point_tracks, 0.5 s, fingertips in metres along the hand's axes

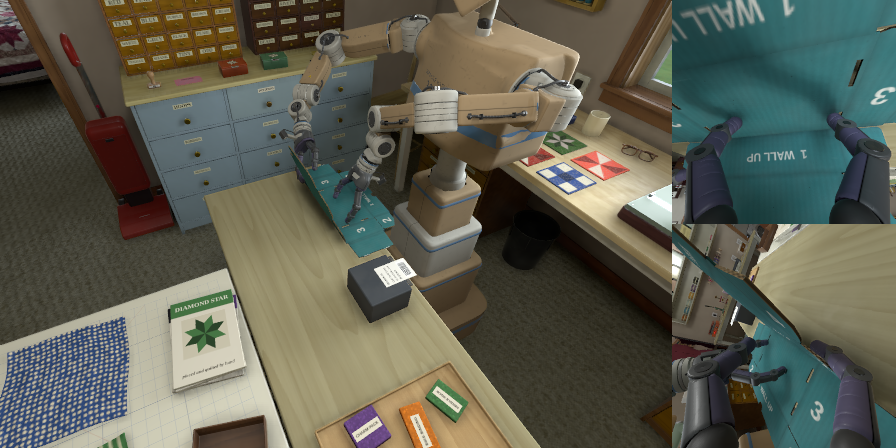R -88 -161 1165, 14 92 -37, -53 38 76, 64, tips 0 -42 146, 0 39 147. L 19 -55 1148, -44 73 52, 31 67 -67, 100, tips 0 59 146, 0 -58 147. Base. Camera 781, 0 -71 -70
0: (302.8, 140.1, 1.209)
1: (313.5, 165.2, 1.133)
2: (300.9, 178.3, 1.197)
3 thumb: (0.000, -0.042, 0.146)
4 index: (0.000, 0.039, 0.147)
10: (359.5, 174.4, 1.085)
11: (347.6, 218.1, 1.107)
12: (335.0, 193.3, 1.188)
13 thumb: (0.000, 0.059, 0.146)
14 index: (0.000, -0.058, 0.147)
base: (0.000, 0.000, 0.000)

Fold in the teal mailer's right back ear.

0: (307.0, 135.6, 1.202)
1: (319.5, 164.2, 1.140)
2: (307.2, 175.1, 1.211)
3 thumb: (0.000, -0.041, 0.146)
4 index: (0.000, 0.042, 0.147)
10: (359.1, 176.8, 1.093)
11: (347.6, 220.0, 1.115)
12: (335.3, 196.0, 1.195)
13 thumb: (0.000, 0.055, 0.147)
14 index: (0.000, -0.059, 0.148)
